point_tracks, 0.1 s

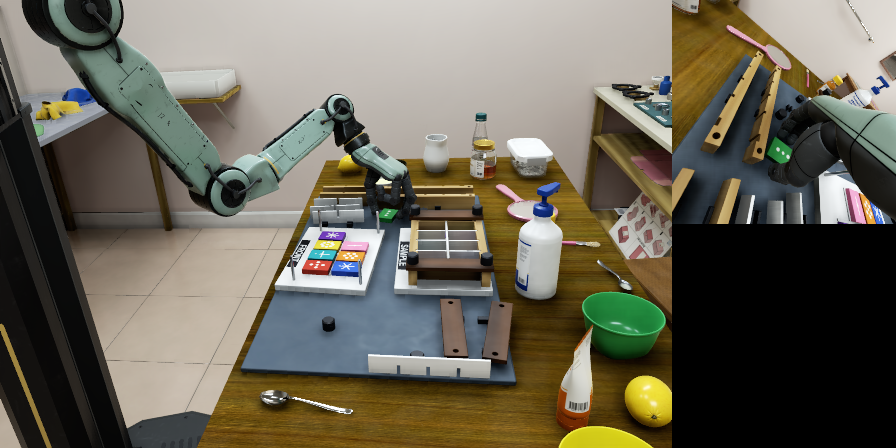R 126 -35 1334, 3 94 35, 91 12 -39, 46, tips 20 24 149, 31 89 150, 8 89 150, -13 49 80. Base. Camera 577, -7 -90 -43
0: (387.5, 159.8, 1.291)
1: (374.4, 206.9, 1.346)
2: (400.4, 209.8, 1.321)
3: (0.020, 0.024, 0.149)
4: (0.031, 0.089, 0.150)
5: (0.008, 0.089, 0.150)
6: (-0.013, 0.049, 0.080)
base: (0.000, 0.000, 0.000)

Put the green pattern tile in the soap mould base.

0: (387.4, 159.8, 1.291)
1: (374.4, 206.9, 1.346)
2: (400.3, 209.9, 1.321)
3: (0.020, 0.025, 0.149)
4: (0.031, 0.088, 0.150)
5: (0.008, 0.089, 0.149)
6: (-0.013, 0.048, 0.080)
